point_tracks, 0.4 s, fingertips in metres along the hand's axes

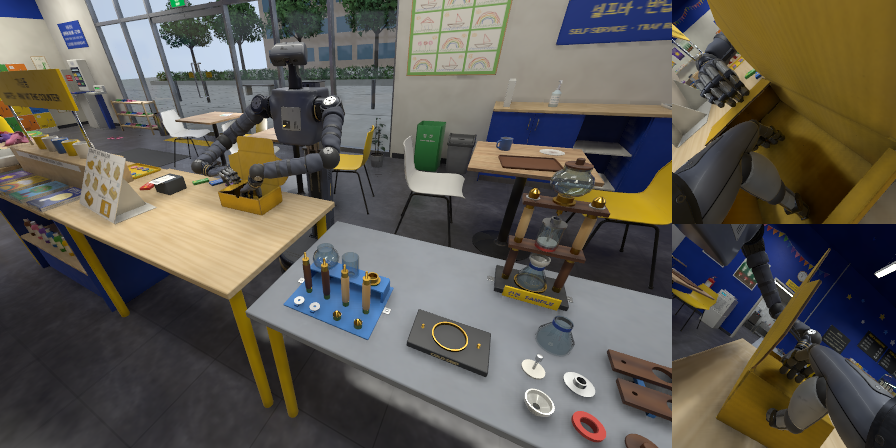R -512 -202 1422, 64 75 13, 65 -44 -62, 53, tips 15 11 124, 21 79 125, 4 78 125, -12 79 122, -28 81 109. L -392 -105 1378, 5 82 57, 74 35 -57, 96, tips 15 11 123, 21 -100 126, 4 -102 125, -13 -102 121, -28 -100 104. Base. Camera 1394, -4 -86 -51
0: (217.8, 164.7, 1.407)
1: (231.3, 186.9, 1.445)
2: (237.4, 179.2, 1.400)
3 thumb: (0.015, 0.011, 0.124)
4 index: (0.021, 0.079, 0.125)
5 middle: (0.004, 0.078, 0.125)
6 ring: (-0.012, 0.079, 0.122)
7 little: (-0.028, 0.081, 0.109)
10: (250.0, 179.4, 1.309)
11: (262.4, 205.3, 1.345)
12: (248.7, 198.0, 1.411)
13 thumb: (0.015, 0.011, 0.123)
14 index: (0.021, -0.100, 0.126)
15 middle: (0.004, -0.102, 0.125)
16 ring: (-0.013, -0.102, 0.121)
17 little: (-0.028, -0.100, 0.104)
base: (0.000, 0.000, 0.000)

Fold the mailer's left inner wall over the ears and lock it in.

0: (219.7, 164.2, 1.397)
1: (231.8, 186.6, 1.441)
2: (237.6, 182.2, 1.408)
3 thumb: (0.015, 0.021, 0.124)
4 index: (0.021, 0.071, 0.125)
5 middle: (0.004, 0.079, 0.126)
6 ring: (-0.012, 0.070, 0.122)
7 little: (-0.028, 0.072, 0.109)
10: (250.7, 181.9, 1.313)
11: (262.5, 207.0, 1.354)
12: (250.3, 200.4, 1.412)
13 thumb: (0.015, 0.005, 0.125)
15 middle: (0.004, -0.101, 0.126)
17 little: (-0.028, -0.102, 0.104)
